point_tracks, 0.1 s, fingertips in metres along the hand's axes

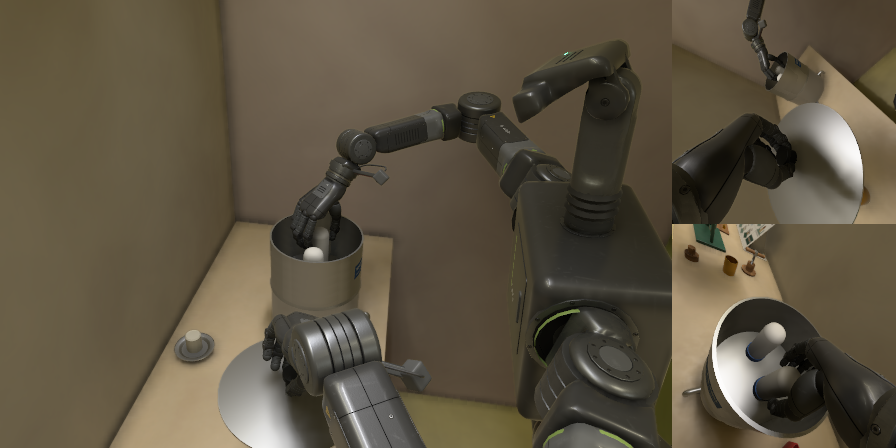R -35 37 1151, -4 84 54, -76 32 -56, 52, tips 15 13 124, 21 80 125, 4 80 125, -12 80 122, -27 82 109. L -56 206 691, -37 73 57, -2 61 -80, 18, tips 14 -32 124, 21 -64 125, 5 -66 125, -12 -60 122, -28 -63 110. Base. Camera 854, 4 -84 -54
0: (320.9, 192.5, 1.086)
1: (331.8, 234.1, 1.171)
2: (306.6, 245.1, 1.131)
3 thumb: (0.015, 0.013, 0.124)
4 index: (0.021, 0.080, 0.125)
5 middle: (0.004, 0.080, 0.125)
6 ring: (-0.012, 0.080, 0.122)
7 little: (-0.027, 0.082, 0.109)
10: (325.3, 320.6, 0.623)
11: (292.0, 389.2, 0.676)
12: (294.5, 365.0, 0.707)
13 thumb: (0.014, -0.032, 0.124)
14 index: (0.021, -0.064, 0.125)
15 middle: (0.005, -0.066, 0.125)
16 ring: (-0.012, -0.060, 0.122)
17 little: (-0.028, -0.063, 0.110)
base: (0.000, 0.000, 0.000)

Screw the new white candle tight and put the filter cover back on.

0: (321.4, 192.1, 1.088)
1: (326.9, 231.4, 1.180)
2: (312.4, 247.0, 1.126)
3 thumb: (0.015, 0.014, 0.125)
4 index: (0.021, 0.079, 0.125)
10: (325.3, 320.2, 0.623)
11: (292.6, 383.9, 0.682)
12: (294.1, 369.2, 0.700)
13 thumb: (0.016, -0.042, 0.122)
14 index: (0.021, -0.054, 0.123)
15 middle: (0.005, -0.064, 0.124)
